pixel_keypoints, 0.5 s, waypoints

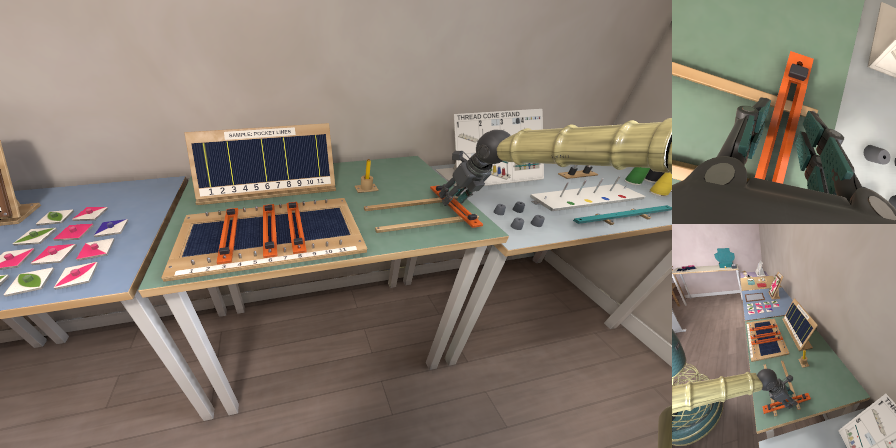R 389 -94 936, -10 46 88, 97 -14 19, 46. Base. Camera 513, 0 -81 -59

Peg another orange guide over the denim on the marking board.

R634423500609457502621455498 B500500500
